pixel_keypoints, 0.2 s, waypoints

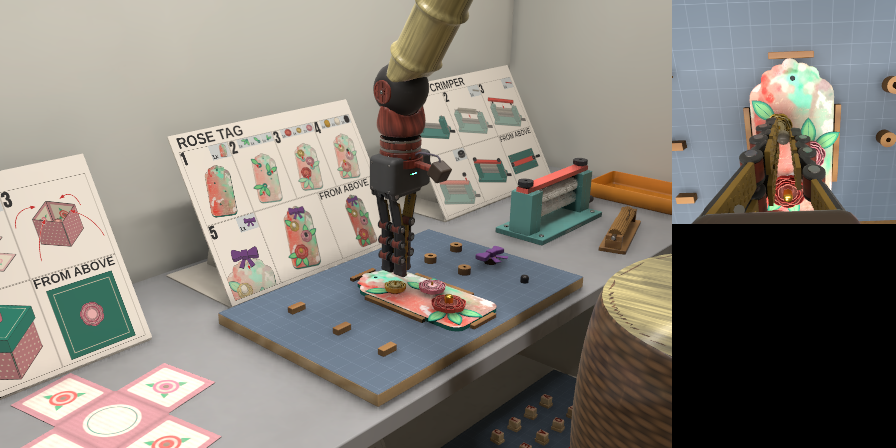R 102 58 1297, 2 94 35, 71 -26 66, 12. Camera 582, -1 -94 -34

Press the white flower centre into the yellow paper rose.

R559456501553565504561560498
